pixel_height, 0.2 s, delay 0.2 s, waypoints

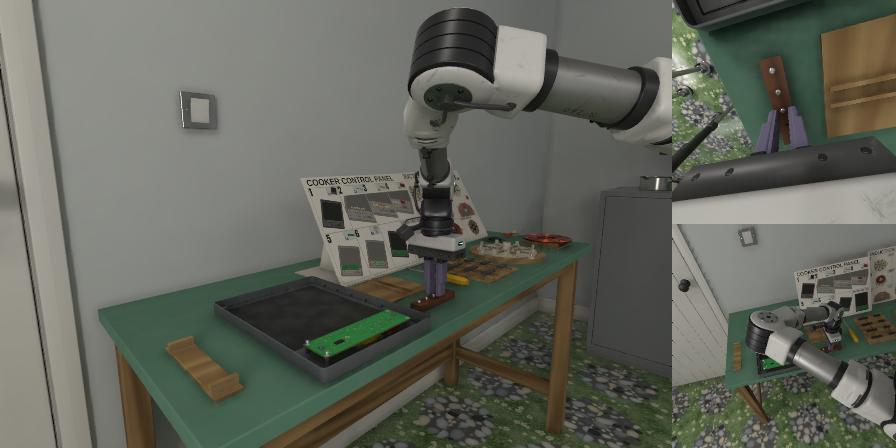R 209 267 766, 1 100 0, -67 1 74, 14. Base. Camera 299, 0 16 99, 100 2 0

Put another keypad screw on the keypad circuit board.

R434289029500500500486 B500500500
